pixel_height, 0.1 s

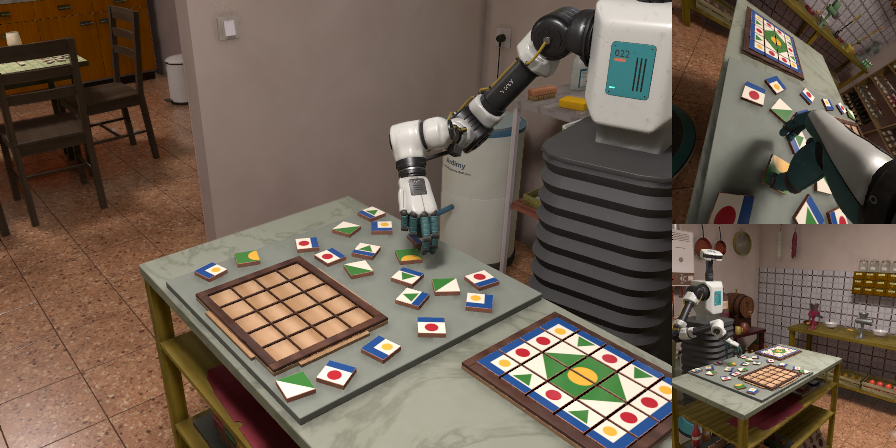R 168 682 1282, 0 100 0, 13 0 -99, 60, tips 15 10 124, 24 84 125, 6 85 125, -10 41 66, -21 39 60. Base. Camera 751, -1 45 90, 100 3 0

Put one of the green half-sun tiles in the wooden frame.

R417242059500500500501t500500500i500500500m500500500r500500500l500500500 B500500500
